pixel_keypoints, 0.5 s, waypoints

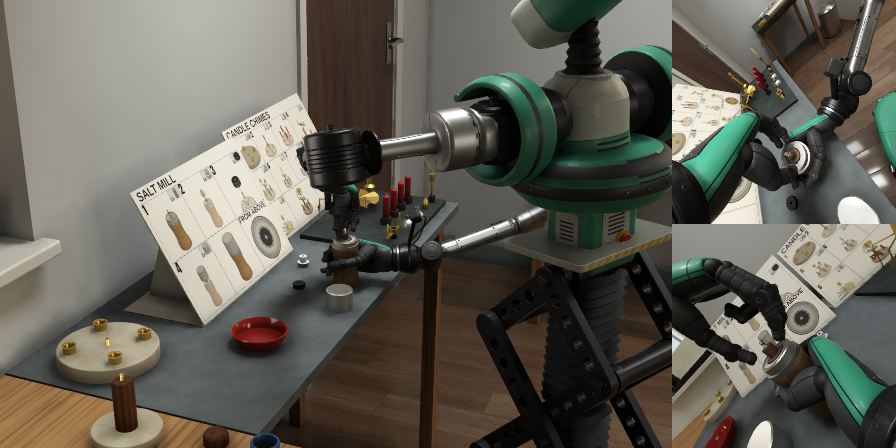R -13 83 2068, -81 31 -50, -59 -34 73, 0, tips 15 36 121, 20 59 123, 5 40 115, -12 51 120, -28 93 108. L 19 11 2062, 1 93 36, -41 33 -85, 35, tips 15 -21 124, 24 -71 125, 6 -71 125, -10 -40 66, -22 -40 59. Base. Camera 899, 0 -93 -37

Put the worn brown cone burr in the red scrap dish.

R537529500496559500490554500t500528488i501486496m500497498r500498499l501501500 L508431501504516504512506499t500494500i500506500m500508500r500500499l501500499 B500500500
